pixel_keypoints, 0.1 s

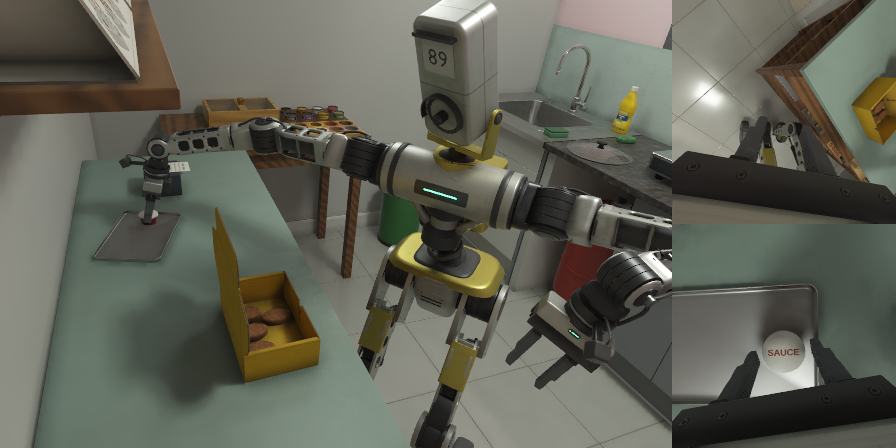R -539 -35 1410, -31 85 43, -21 -50 84, 67. L 302 228 771, -46 73 51, -75 -62 22, 44. Base. Camera 742, 7 -87 -49

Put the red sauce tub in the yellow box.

R320429503 L743642500 B500500500
